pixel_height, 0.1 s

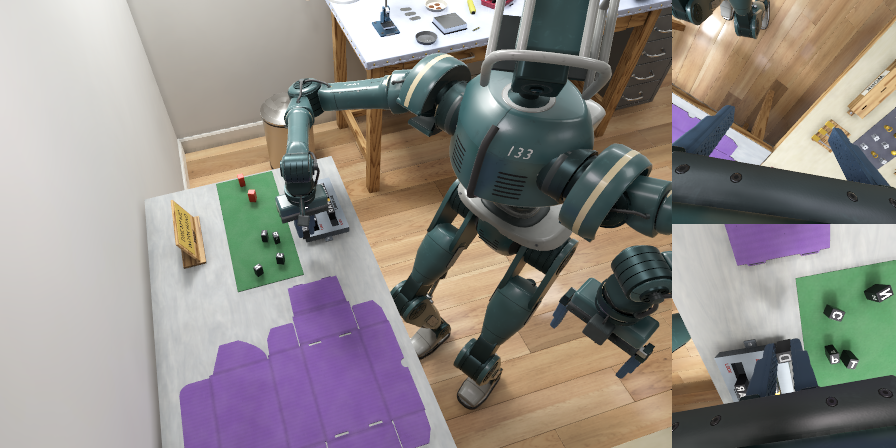R -113 952 773, -1 100 0, -94 -1 -34, 17. L 386 790 383, 0 100 0, 66 0 -75, 110. Base. Camera 1031, -3 77 64, 100 4 0

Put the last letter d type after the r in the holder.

R320215078500504499492 L588344240 B500500500
